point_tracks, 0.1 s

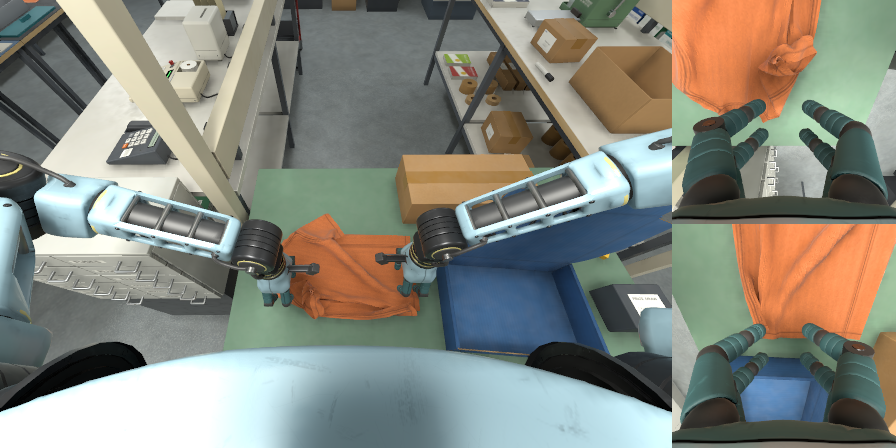R 170 127 591, 0 50 87, 1 -87 50, 37, tips 18 -26 131, 19 27 131, -19 27 131, -19 -26 131. L -124 144 582, 0 49 87, -1 87 -49, 37, tips 18 26 131, 19 -27 131, -19 -26 131, -19 26 131. Base. Head 0 60. Camera 716, 0 -50 -87
0: (420.9, 256.8, 0.487)
1: (407.6, 287.4, 0.577)
2: (404.4, 264.4, 0.605)
3: (0.018, -0.026, 0.131)
4: (0.019, 0.027, 0.131)
5: (-0.019, 0.027, 0.131)
6: (-0.019, -0.026, 0.131)
10: (271.2, 266.9, 0.478)
11: (281.2, 296.2, 0.568)
12: (283.9, 272.4, 0.596)
13: (0.018, 0.026, 0.131)
14: (0.019, -0.027, 0.131)
15: (-0.019, -0.026, 0.131)
16: (-0.019, 0.026, 0.131)
base: (0.000, 0.000, 0.000)
head: (0.000, 1.050)

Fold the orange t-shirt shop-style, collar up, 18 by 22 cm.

0: (419.2, 259.7, 0.498)
1: (406.3, 289.3, 0.588)
2: (403.2, 266.6, 0.616)
3: (0.018, -0.027, 0.131)
4: (0.019, 0.027, 0.130)
5: (-0.019, 0.026, 0.131)
10: (272.7, 269.1, 0.489)
11: (282.3, 297.5, 0.580)
12: (284.9, 274.1, 0.608)
16: (-0.019, 0.027, 0.131)
head: (-0.002, 1.049)
